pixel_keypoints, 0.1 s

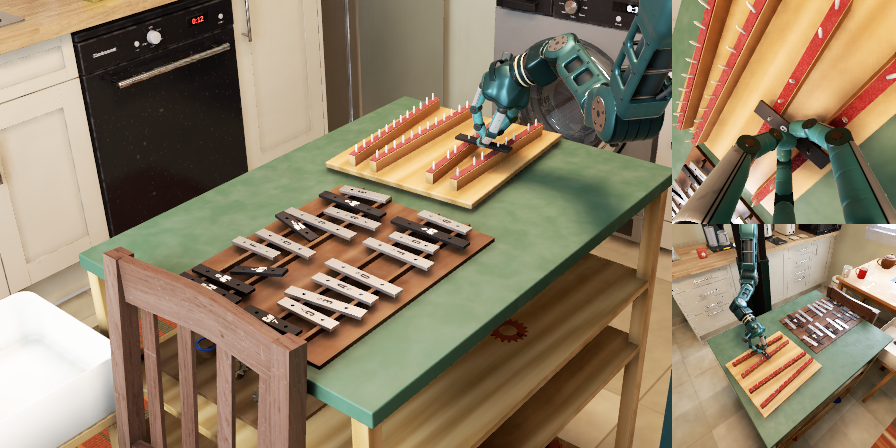R 282 -172 1803, -28 69 67, 77 58 -27, 10, tips 0 7 144, 14 8 152, -14 8 152. Base. Camera 802, -5 -87 -48

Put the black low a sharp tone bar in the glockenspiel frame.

R670292500635356501654375499t500472509i506503500m494504500 B500500500
